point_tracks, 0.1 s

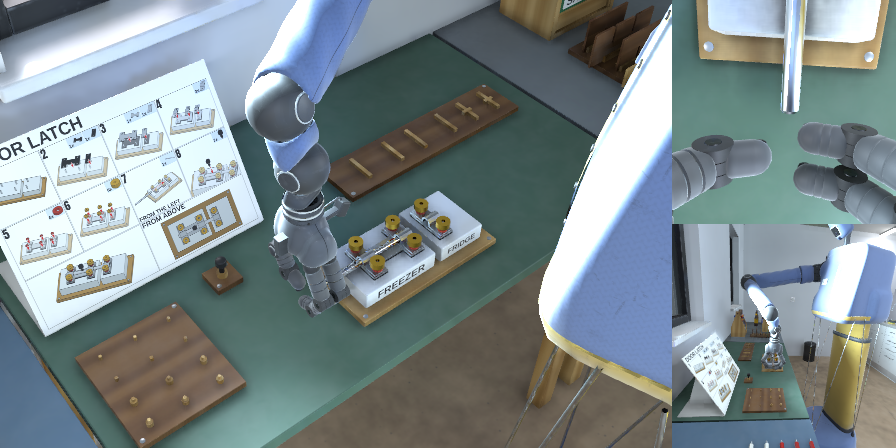R -47 109 1382, 0 71 70, 63 55 -55, 15, tips 0 -20 159, 15 18 161, -15 18 160. Base. Camera 1111, 1 -71 -71
0: (303.3, 239.2, 1.297)
1: (298.2, 285.9, 1.391)
2: (311.9, 299.3, 1.372)
3: (0.000, -0.020, 0.159)
4: (0.015, 0.018, 0.161)
5: (-0.015, 0.018, 0.160)
base: (0.000, 0.000, 0.000)

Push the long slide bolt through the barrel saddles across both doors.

0: (296.7, 236.1, 1.306)
1: (291.9, 282.6, 1.400)
2: (305.5, 296.1, 1.380)
3: (0.000, -0.020, 0.158)
4: (0.015, 0.019, 0.160)
